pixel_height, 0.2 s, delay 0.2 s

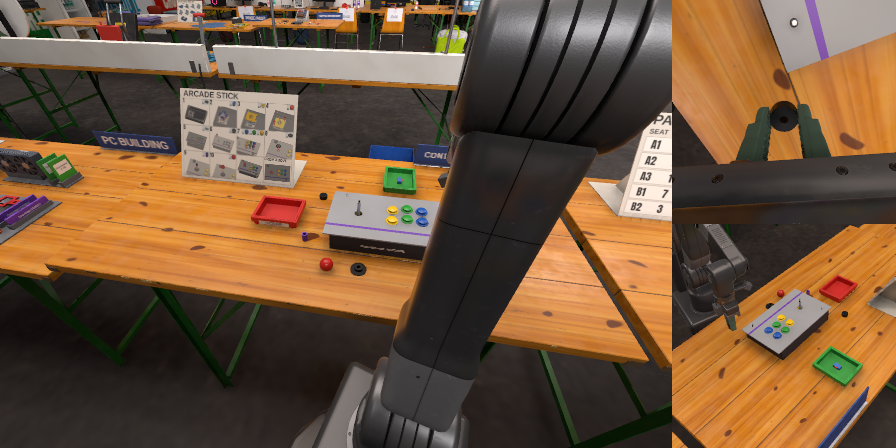R 302 469 457, 0 100 0, 44 0 90, 25. Base. Camera 569, 0 67 74, 100 0 0

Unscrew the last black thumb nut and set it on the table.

R469259054500526500490
